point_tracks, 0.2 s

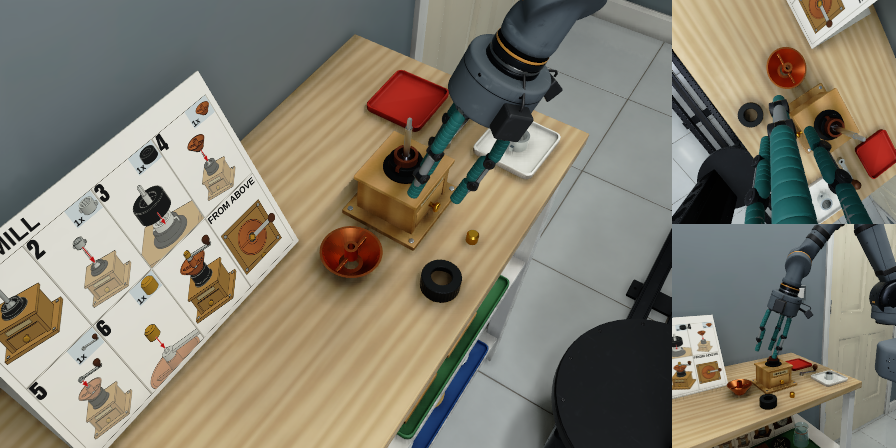R 130 -57 904, -33 61 72, -88 -48 1, 56. Camera 864, -1 -61 -80
0: (477.7, 112.4, 0.818)
1: (459.9, 193.4, 0.904)
2: (408.5, 165.4, 0.905)

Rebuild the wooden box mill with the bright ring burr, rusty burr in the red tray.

0: (470.2, 68.2, 0.819)
1: (447.0, 152.1, 0.905)
2: (397.4, 121.5, 0.903)
